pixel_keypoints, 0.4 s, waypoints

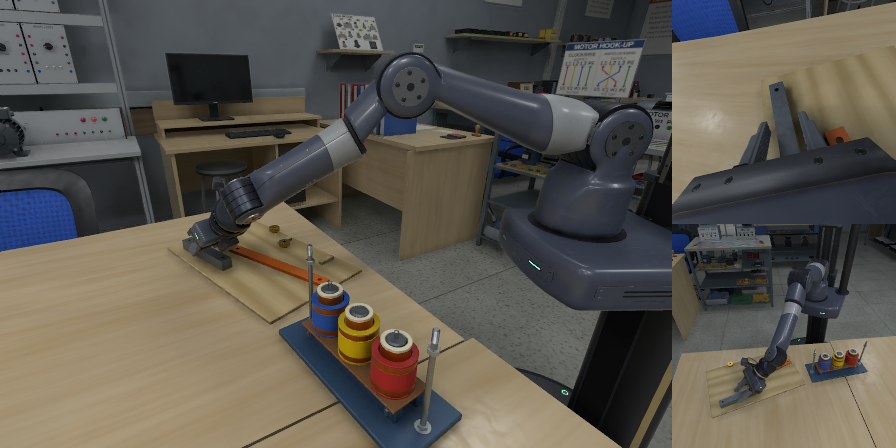R -295 50 807, -58 41 70, 64 -30 71, 42. Base. Camera 1160, 1 -92 -39

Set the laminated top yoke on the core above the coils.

R387503507355542506380528506
